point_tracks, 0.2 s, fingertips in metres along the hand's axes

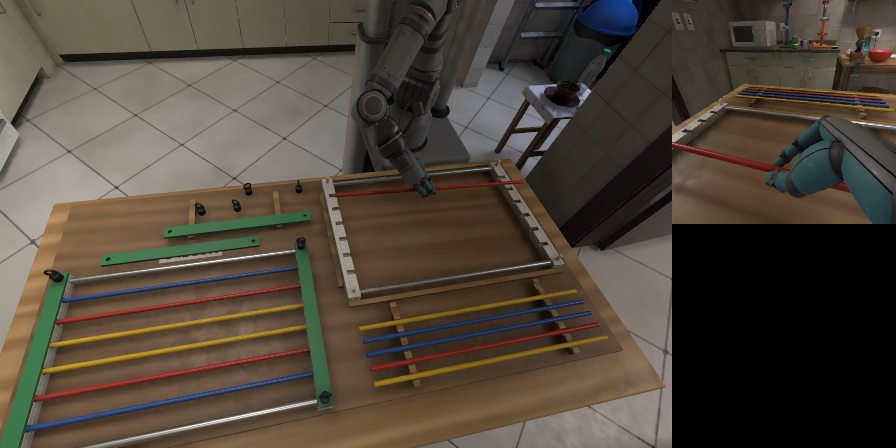R 209 -79 733, 66 37 65, 9 83 -56, 0, tips 13 30 104, 13 48 105, 5 36 60. Base. Camera 612, 6 -57 -82
0: (401.4, 159.8, 0.654)
1: (429.3, 183.5, 0.738)
2: (431.6, 190.5, 0.727)
3 thumb: (0.013, 0.030, 0.104)
4 index: (0.013, 0.048, 0.105)
5 middle: (0.005, 0.036, 0.060)
base: (0.000, 0.000, 0.000)

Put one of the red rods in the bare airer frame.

0: (398.5, 164.1, 0.673)
1: (426.0, 186.2, 0.757)
2: (428.0, 193.1, 0.747)
3 thumb: (0.013, 0.033, 0.104)
4 index: (0.014, 0.044, 0.105)
5 middle: (0.005, 0.035, 0.060)
